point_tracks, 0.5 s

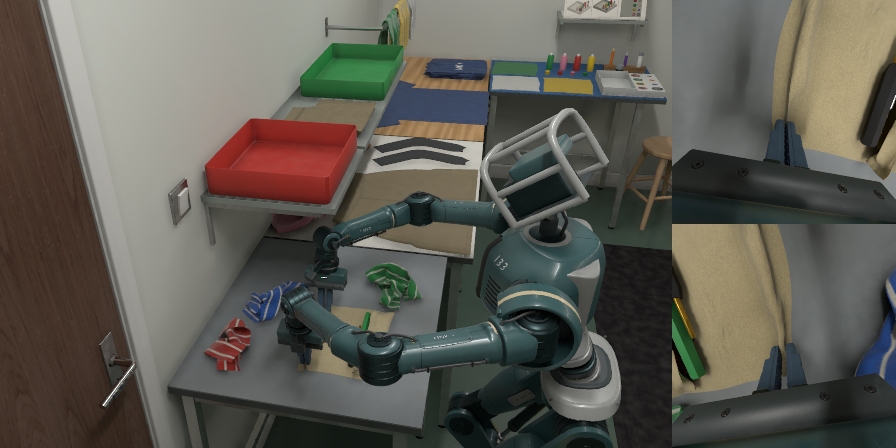R -30 236 1728, -3 94 35, -97 -11 21, 8. L -77 339 1557, 6 76 64, 97 10 -21, 3. Base. Camera 1095, -3 -86 -51
0: (325.2, 268.5, 1.686)
1: (329.2, 308.2, 1.725)
2: (319.3, 306.9, 1.731)
10: (299.7, 326.3, 1.480)
11: (308.8, 358.2, 1.555)
12: (300.1, 356.9, 1.559)
base: (0.000, 0.000, 0.000)

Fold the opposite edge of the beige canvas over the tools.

0: (326.3, 269.8, 1.687)
1: (330.5, 309.4, 1.727)
2: (321.1, 308.1, 1.733)
10: (301.4, 327.9, 1.481)
11: (310.5, 359.9, 1.555)
12: (301.5, 358.6, 1.560)
